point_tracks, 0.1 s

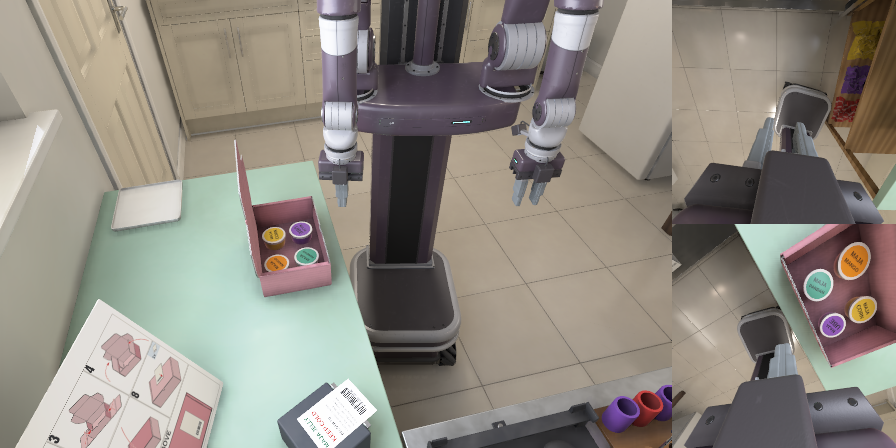R 15 -57 1047, 3 73 68, -99 -4 9, 0. L 438 -60 1040, 4 73 68, -100 7 -2, 30. Base. Camera 833, -3 -73 -68
0: (340.2, 155.6, 0.965)
1: (345.7, 198.6, 1.046)
2: (337.1, 198.2, 1.048)
10: (538.7, 153.5, 0.958)
11: (514.0, 197.8, 1.039)
12: (535.2, 196.4, 1.040)
base: (0.000, 0.000, 0.000)

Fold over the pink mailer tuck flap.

0: (340.0, 155.5, 0.965)
1: (345.5, 198.5, 1.047)
2: (336.9, 198.2, 1.048)
10: (538.3, 153.4, 0.958)
11: (513.7, 197.7, 1.039)
12: (534.9, 196.2, 1.040)
base: (0.001, 0.002, -0.014)
